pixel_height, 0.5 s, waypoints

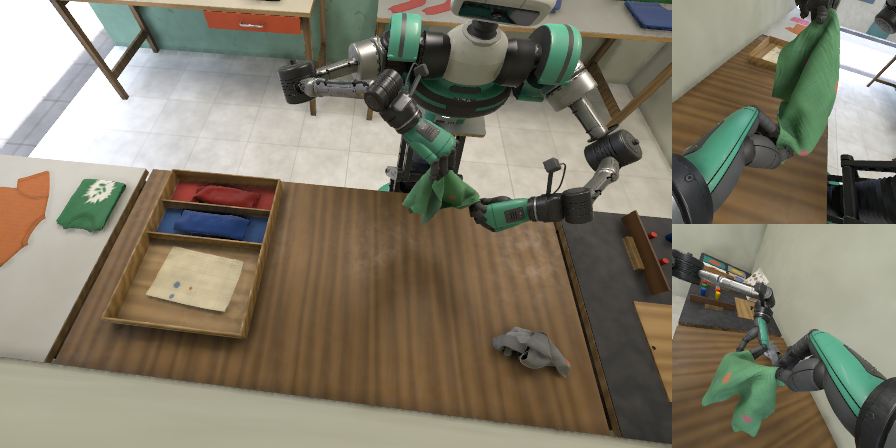R 243 538 440, 33 94 -6, 72 -29 -63, 0, tips 16 43 124, 23 55 127, 7 44 124, -13 47 121, -27 49 109. L 384 687 439, -21 71 67, 90 -13 42, 0, tips 15 -40 125, 22 -49 125, 6 -48 126, -12 -47 122, -27 -49 110. Base. Camera 962, 1 88 48, 100 -1 0

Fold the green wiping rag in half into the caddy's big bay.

R425173399518502493500t503532482i496478490m498493496r500500500l500500500 L486195319472484500500t504467483i497518491m499510494r500500500l500500500 B500500500
